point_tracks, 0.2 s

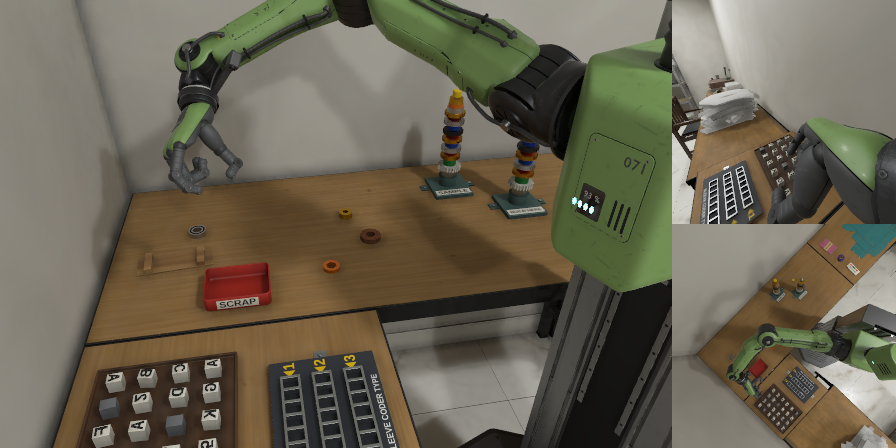R -184 -58 812, 50 86 9, -61 42 -68, 33, tips 15 14 109, 15 80 111, 6 43 74, -10 40 66. Base. Camera 704, -2 -83 -56
0: (176.0, 117.4, 0.802)
1: (229.2, 179.5, 0.830)
2: (203.1, 192.1, 0.794)
3: (0.015, 0.014, 0.109)
4: (0.015, 0.080, 0.111)
5: (0.006, 0.043, 0.074)
6: (-0.010, 0.040, 0.066)
base: (0.000, 0.000, 0.000)

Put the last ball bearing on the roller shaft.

0: (175.9, 126.7, 0.839)
1: (221.0, 190.2, 0.858)
2: (192.2, 200.4, 0.826)
3: (0.015, 0.013, 0.109)
base: (0.000, 0.000, 0.001)
